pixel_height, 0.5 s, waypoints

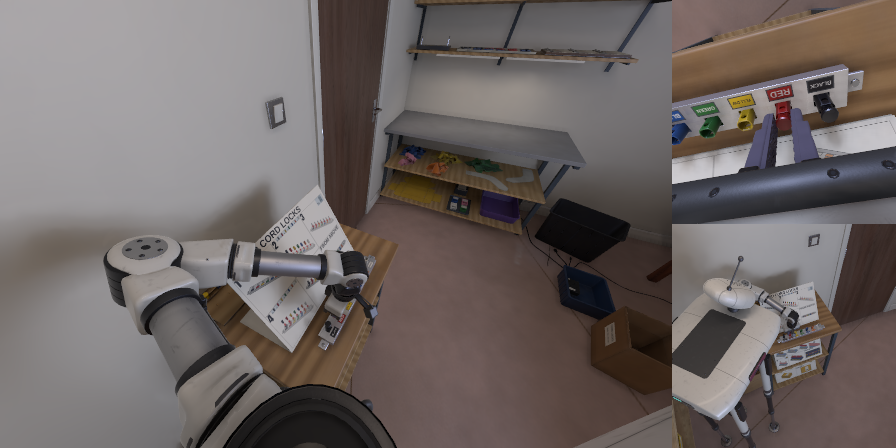R 3 630 330, -15 99 9, -47 1 -88, 17. Base. Camera 681, 0 66 75, 100 0 0

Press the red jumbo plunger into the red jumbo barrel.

R336309051500500500511 B500500500
